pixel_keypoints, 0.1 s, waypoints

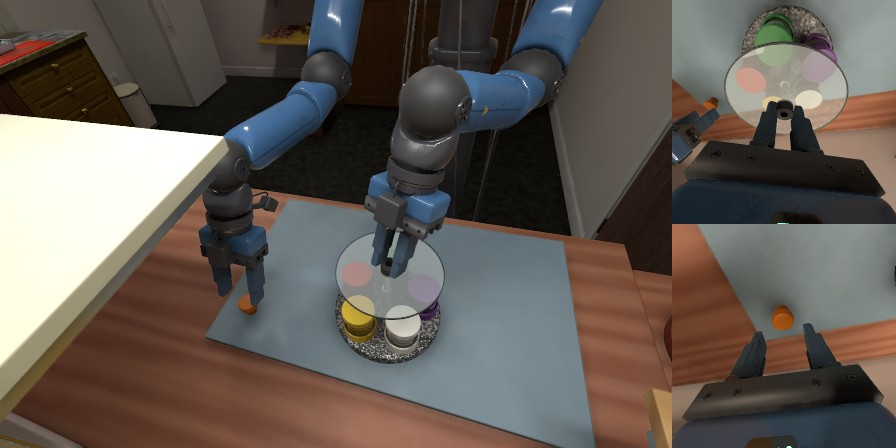R -164 115 580, -2 89 46, 94 17 -30, 53. L 77 54 488, -14 85 52, 72 44 -53, 23. Base. Camera 553, -10 -69 -72

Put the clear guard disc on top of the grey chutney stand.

R396507499 L572445503560564509541546499 B500500500
